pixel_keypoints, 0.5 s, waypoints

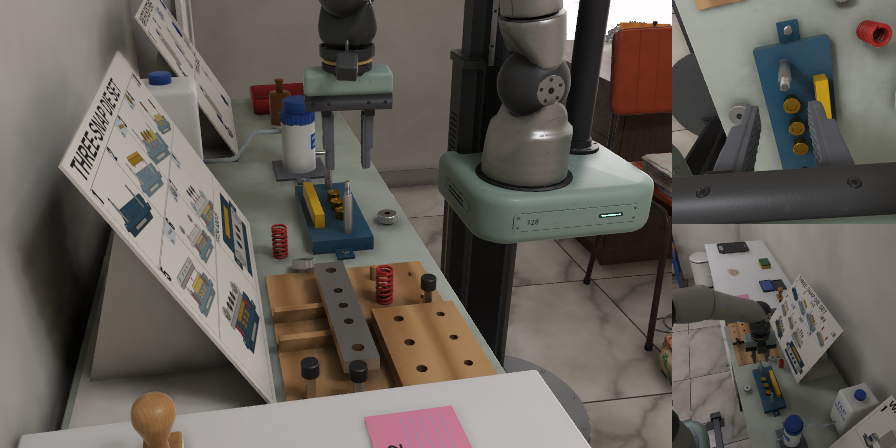R 16 -88 936, 2 90 44, -100 5 -6, 36. Camera 421, -1 -90 -43

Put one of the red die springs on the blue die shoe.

R545336333568484346520489340
